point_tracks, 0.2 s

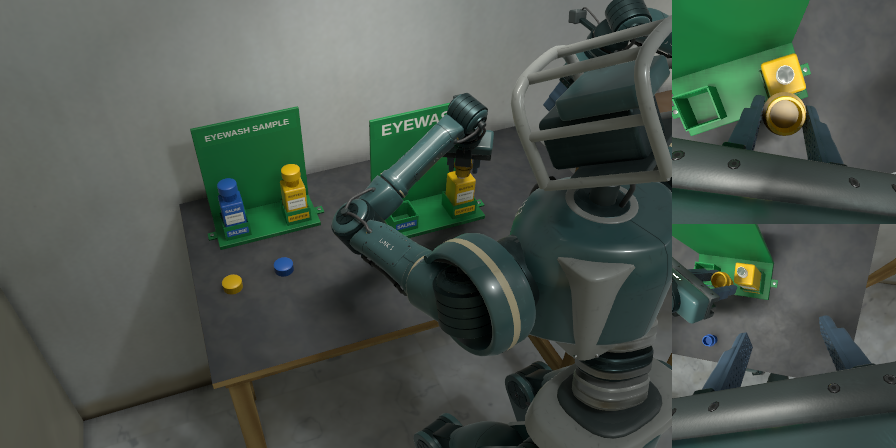R 454 -254 1223, -21 47 86, 78 -44 44, 73. L 283 -128 1363, 15 40 90, 97 10 -21, 41. Base. Camera 997, -6 -75 -66
0: (597.3, 52.8, 1.121)
1: (548.0, 103.8, 1.203)
2: (576.8, 87.5, 1.243)
10: (464.5, 136.8, 1.255)
11: (476.3, 166.5, 1.357)
12: (448.6, 164.3, 1.369)
base: (0.000, 0.000, 0.000)

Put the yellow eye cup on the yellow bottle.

0: (597.3, 52.8, 1.121)
1: (548.0, 103.8, 1.203)
2: (576.8, 87.5, 1.244)
10: (464.1, 134.5, 1.273)
11: (474.8, 164.0, 1.376)
12: (449.5, 161.9, 1.388)
